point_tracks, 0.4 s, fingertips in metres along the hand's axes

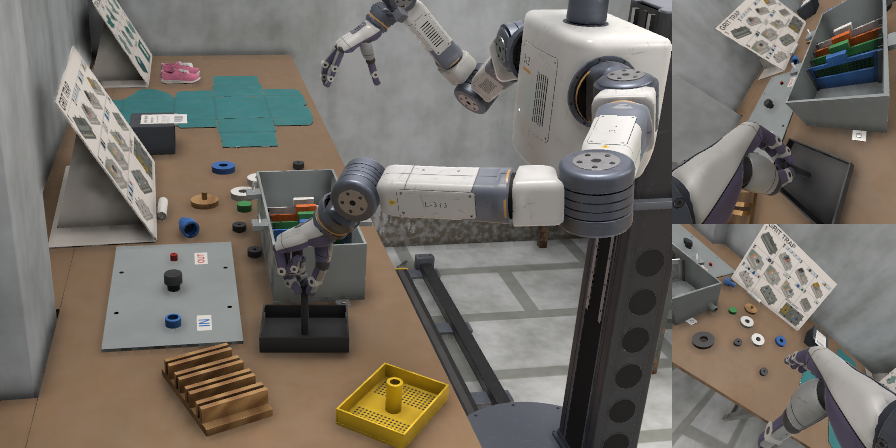R 37 -334 2090, -3 92 40, -98 5 -17, 96, tips 15 -12 123, 21 106 124, 4 106 125, -13 107 122, -28 104 102. L -47 98 1412, -2 92 40, 81 25 -52, 2, tips 15 -39 124, 24 -55 125, 6 -57 125, -10 -40 61, -21 -39 55. Base. Camera 752, 3 -92 -40
0: (352.7, 28.6, 2.041)
1: (375.2, 79.6, 2.100)
2: (326.5, 80.6, 2.080)
3 thumb: (0.015, -0.012, 0.123)
4 index: (0.021, 0.106, 0.124)
5 middle: (0.004, 0.106, 0.125)
6 ring: (-0.013, 0.107, 0.122)
7 little: (-0.028, 0.104, 0.102)
10: (306.2, 215.1, 1.364)
11: (311.0, 287.0, 1.406)
12: (299.7, 283.0, 1.418)
13 thumb: (0.015, -0.039, 0.124)
14 index: (0.024, -0.055, 0.125)
15 middle: (0.006, -0.057, 0.125)
16 ring: (-0.010, -0.040, 0.061)
17 little: (-0.021, -0.039, 0.055)
base: (0.000, 0.000, 0.000)

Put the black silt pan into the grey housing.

0: (352.8, 28.5, 2.041)
1: (375.3, 79.5, 2.100)
2: (326.5, 80.6, 2.080)
10: (307.2, 173.5, 1.342)
11: (311.3, 247.6, 1.385)
12: (301.0, 244.2, 1.395)
13 thumb: (0.016, -0.050, 0.120)
14 index: (0.022, -0.049, 0.123)
15 middle: (0.005, -0.051, 0.122)
16 ring: (-0.010, -0.041, 0.058)
17 little: (-0.021, -0.040, 0.052)
